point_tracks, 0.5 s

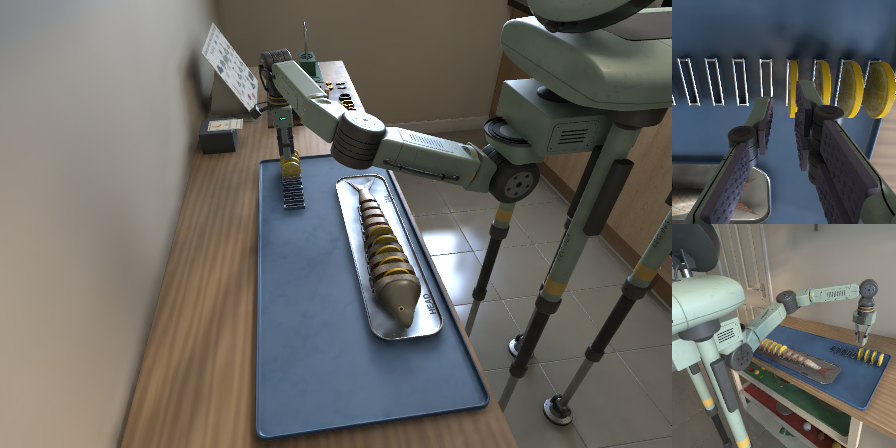R -142 -209 1206, 3 78 63, -14 -62 77, 18. Base. Camera 700, -2 -78 -63
0: (281.1, 111.2, 1.130)
1: (286.2, 153.8, 1.191)
2: (285.5, 147.4, 1.220)
base: (0.000, 0.000, 0.000)

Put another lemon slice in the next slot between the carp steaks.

0: (278.8, 110.5, 1.136)
1: (283.5, 152.8, 1.198)
2: (283.0, 146.4, 1.227)
